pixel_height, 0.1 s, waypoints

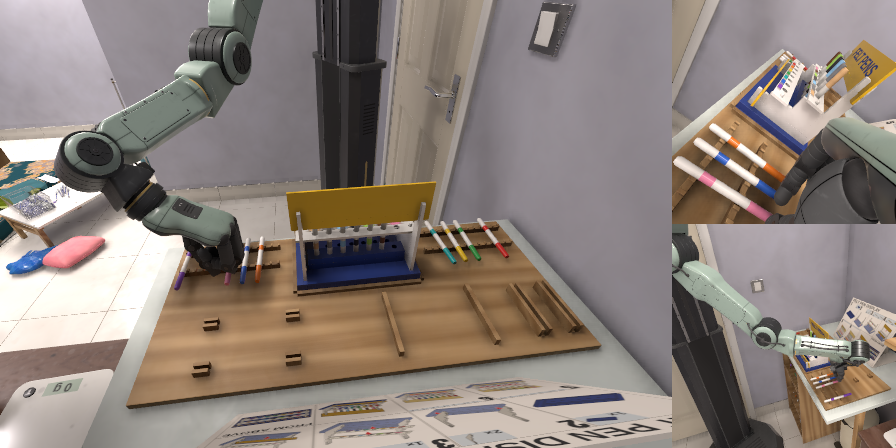R -218 428 415, 5 100 -6, 100 -5 5, 3, tips 19 40 149, 21 72 150, 7 53 90, -13 49 79. Base. Camera 489, -1 62 79, 100 1 0

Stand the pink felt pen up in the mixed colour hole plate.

R222266062500500501500t500500500i499500500m500500500r500500500 B500500500
